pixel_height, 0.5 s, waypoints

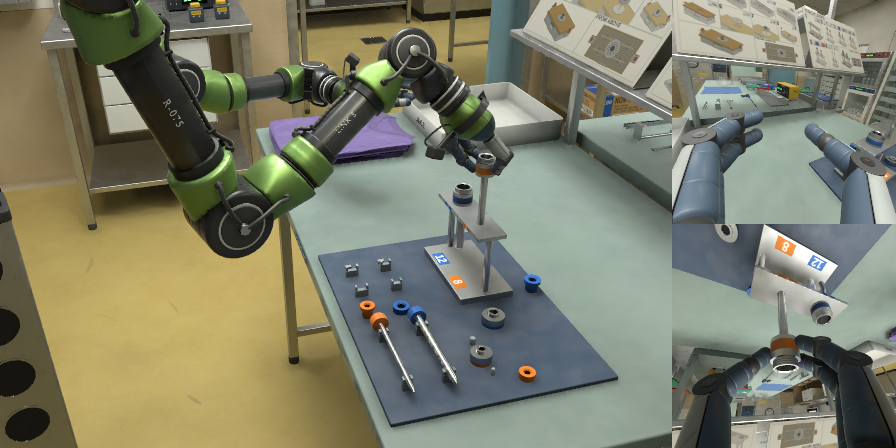R 232 483 1027, 40 84 37, -68 0 74, 23, tips 0 -20 144, 12 20 146, -12 19 146. L 133 493 1383, 97 0 -24, -24 0 -97, 45, tips 0 32 145, 12 -31 146, -12 -31 146. Base. Camera 735, -1 50 87, 100 2 0

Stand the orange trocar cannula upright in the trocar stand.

R483178224500500500485t500519493i500483494m500484494 L404096242500500500499t500499500i500500500m500500500 B500500500
